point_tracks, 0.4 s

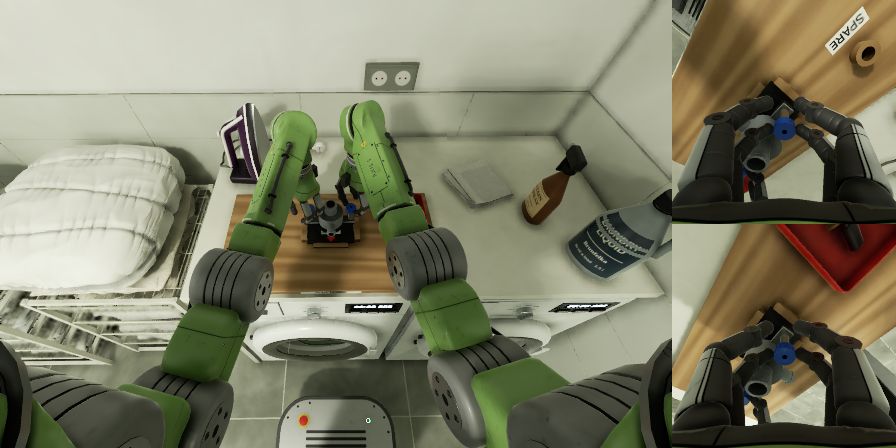R 55 -57 793, 0 58 82, 67 61 -43, 21, tips 18 -19 146, 18 18 147, -18 21 147, -18 -21 146. L -84 -33 775, 0 58 82, -67 -61 43, 22, tips 18 18 146, 18 -20 146, -18 -20 147, -18 22 148. Base. Head 0 54. Camera 744, 0 -58 -82
0: (357.8, 169.9, 0.694)
1: (349.9, 197.7, 0.801)
2: (360.5, 206.4, 0.784)
3: (0.018, -0.019, 0.146)
4: (0.018, 0.018, 0.147)
5: (-0.018, 0.021, 0.147)
6: (-0.018, -0.021, 0.146)
10: (298.8, 178.7, 0.677)
11: (298.4, 205.9, 0.784)
12: (308.3, 215.1, 0.766)
13: (0.018, 0.018, 0.146)
14: (0.018, -0.020, 0.146)
15: (-0.018, -0.020, 0.147)
16: (-0.018, 0.022, 0.148)
base: (0.000, 0.000, 0.000)
head: (-0.001, 0.950)

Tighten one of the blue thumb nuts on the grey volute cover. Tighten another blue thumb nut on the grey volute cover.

0: (359.9, 175.0, 0.687)
1: (357.5, 203.6, 0.791)
2: (356.2, 210.0, 0.778)
3: (0.018, -0.011, 0.143)
4: (0.018, 0.006, 0.141)
5: (-0.018, 0.008, 0.142)
6: (-0.018, -0.008, 0.142)
10: (297.9, 173.8, 0.687)
11: (303.6, 202.7, 0.791)
12: (301.4, 209.3, 0.778)
13: (0.018, 0.011, 0.143)
14: (0.018, -0.008, 0.142)
15: (-0.018, -0.007, 0.142)
16: (-0.018, 0.007, 0.142)
